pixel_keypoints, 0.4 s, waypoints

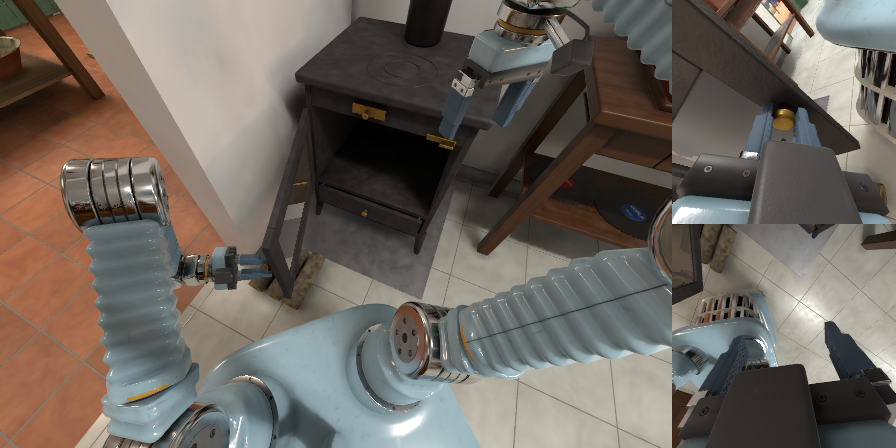R 227 -165 419, 0 57 82, 94 -27 19, 94. L -175 107 655, 97 -1 22, -7 93 36, 27. Camera 1067, 0 -57 -82

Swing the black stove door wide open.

R681219499608358499666337499 L340547497393552517393542532
